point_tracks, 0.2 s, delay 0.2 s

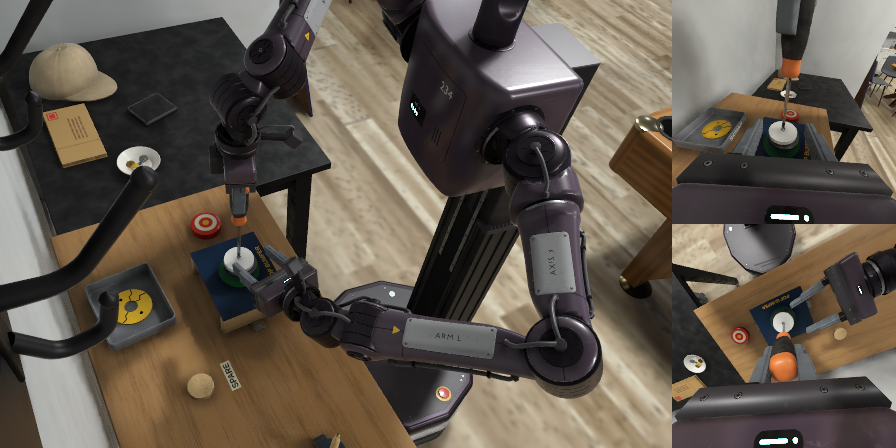R -169 -43 1022, -12 65 75, 18 76 -62, 29. L -149 68 1087, -64 -44 63, 77 -43 48, 60. Base. Camera 1047, 12 -64 -76
0: (237.1, 146.3, 0.932)
1: (235.9, 187.8, 1.037)
2: (238.2, 208.7, 1.007)
10: (292.6, 293.8, 1.012)
11: (271.5, 250.2, 1.106)
12: (235.3, 270.2, 1.068)
base: (0.000, 0.000, 0.000)

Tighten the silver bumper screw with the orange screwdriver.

0: (237.3, 150.3, 0.938)
1: (237.5, 196.7, 1.035)
2: (237.0, 205.3, 1.022)
10: (292.6, 293.7, 1.012)
11: (271.5, 250.1, 1.106)
12: (235.4, 270.1, 1.068)
